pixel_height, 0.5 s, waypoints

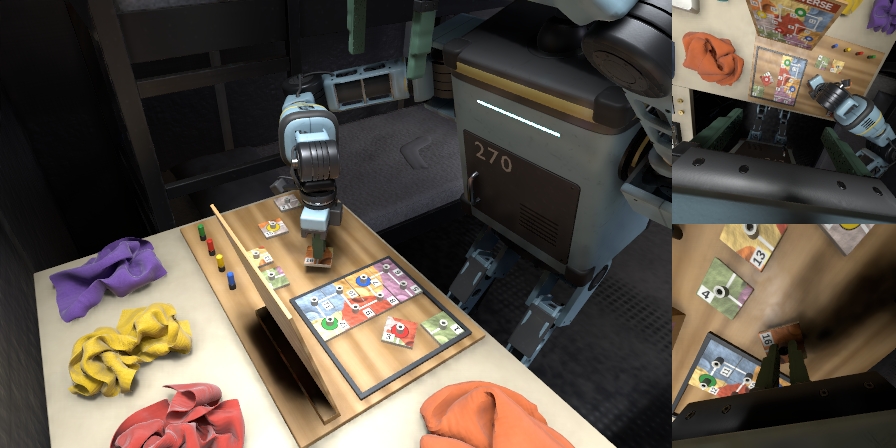R -31 580 671, 0 100 0, 15 0 99, 13. L 62 158 558, 0 100 0, -54 0 84, 110. Base. Camera 637, 0 61 79, 100 -1 0

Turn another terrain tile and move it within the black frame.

R332274075500408500494 L383054479 B500500500
